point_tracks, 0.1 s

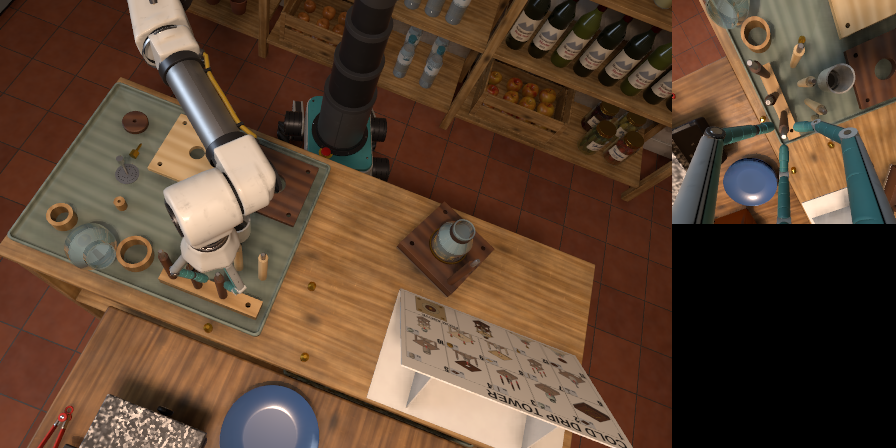R -210 91 870, -15 38 91, 95 -21 24, 34, tips 0 -23 200, 20 12 199, -21 12 200. Base. Camera 1037, 15 -38 -91
0: (211.5, 251.7, 0.760)
1: (201.7, 277.4, 0.863)
2: (232.1, 270.3, 0.876)
3: (0.000, -0.023, 0.200)
4: (0.020, 0.012, 0.199)
5: (-0.021, 0.012, 0.200)
base: (0.000, 0.000, 0.000)

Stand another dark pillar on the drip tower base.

0: (212.6, 258.0, 0.787)
1: (202.9, 282.3, 0.890)
2: (232.4, 275.3, 0.903)
5: (-0.020, 0.011, 0.199)
